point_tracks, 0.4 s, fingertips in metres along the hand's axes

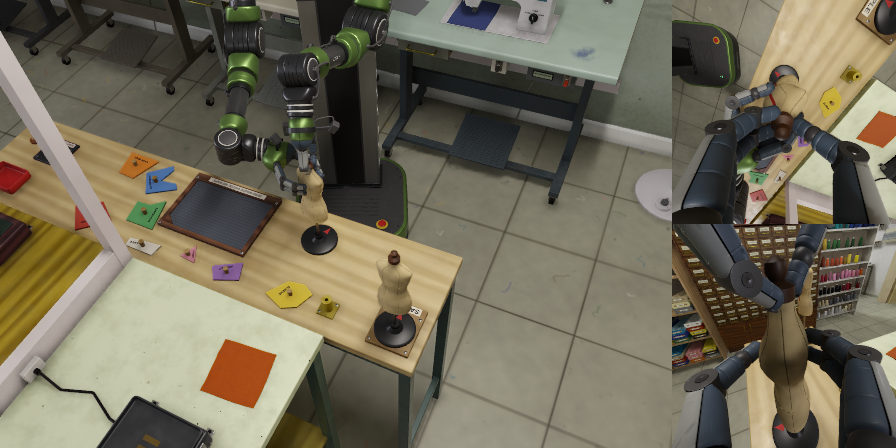R -65 -106 1508, 72 60 -35, -69 60 -40, 42, tips 0 -31 145, 12 28 146, -12 28 146. L -67 -143 1455, 8 62 78, -6 78 -62, 13, tips 0 16 143, 12 -12 145, -12 -15 145. Base. Camera 1338, -8 -63 -78
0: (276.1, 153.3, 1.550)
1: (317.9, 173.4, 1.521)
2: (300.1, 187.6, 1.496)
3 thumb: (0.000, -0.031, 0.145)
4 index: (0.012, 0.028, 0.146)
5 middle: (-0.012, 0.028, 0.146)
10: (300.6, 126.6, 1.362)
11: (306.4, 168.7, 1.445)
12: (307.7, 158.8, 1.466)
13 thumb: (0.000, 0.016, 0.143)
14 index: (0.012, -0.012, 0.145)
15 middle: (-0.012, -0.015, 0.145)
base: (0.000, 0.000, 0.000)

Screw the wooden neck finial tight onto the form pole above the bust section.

0: (275.8, 153.5, 1.551)
1: (315.6, 175.1, 1.519)
2: (302.0, 186.0, 1.500)
3 thumb: (0.000, 0.003, 0.131)
4 index: (0.012, 0.001, 0.137)
5 middle: (-0.012, 0.002, 0.137)
10: (299.9, 126.0, 1.361)
11: (306.2, 168.7, 1.443)
12: (306.3, 158.1, 1.465)
13 thumb: (0.000, 0.018, 0.143)
14 index: (0.012, -0.014, 0.145)
15 middle: (-0.012, -0.017, 0.146)
